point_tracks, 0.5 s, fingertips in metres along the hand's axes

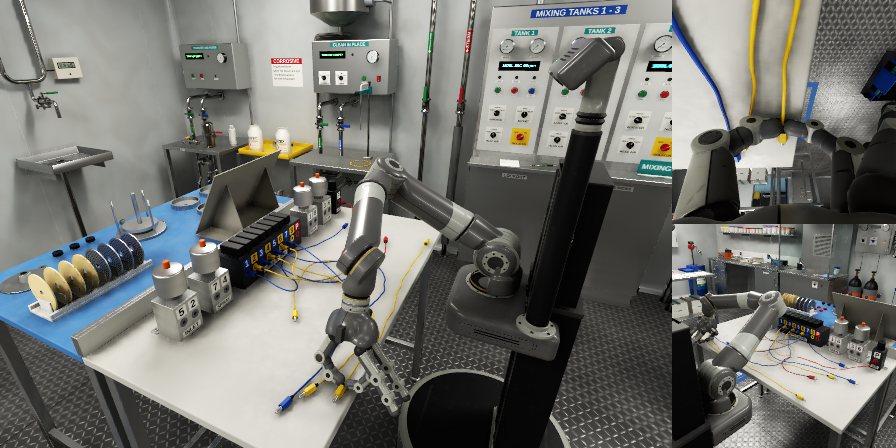R 19 351 813, -12 99 12, 87 16 -46, 1, tips 0 -14 157, 30 123 158, 0 10 160, -30 123 159. Base. Camera 668, -2 -91 -42
0: (350.6, 332.1, 0.799)
1: (339.6, 383.1, 0.818)
2: (348.2, 386.6, 0.808)
3 thumb: (0.000, -0.014, 0.157)
4 index: (0.030, 0.123, 0.158)
5 middle: (0.000, 0.010, 0.160)
6 ring: (-0.030, 0.123, 0.159)
base: (0.000, 0.000, 0.000)

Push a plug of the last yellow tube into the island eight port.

0: (349.6, 320.1, 0.800)
1: (338.9, 371.5, 0.819)
2: (347.2, 374.7, 0.809)
3 thumb: (0.000, -0.013, 0.156)
4 index: (0.030, 0.109, 0.169)
5 middle: (0.000, 0.006, 0.158)
6 ring: (-0.030, 0.109, 0.169)
